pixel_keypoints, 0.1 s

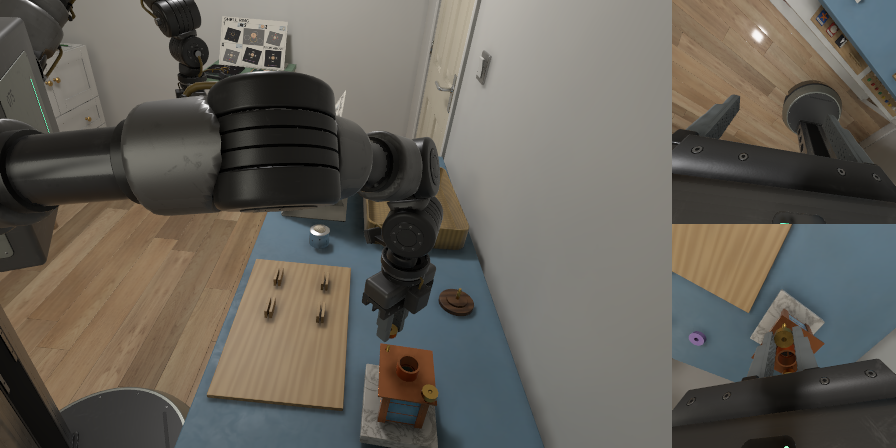R 90 170 667, -7 82 56, 75 -33 57, 24. L -370 -249 1101, -7 83 56, 40 54 -75, 110. Base. Camera 667, 7 -83 -56

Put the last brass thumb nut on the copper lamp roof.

R565581508546669510560654503 L358295500 B500500500
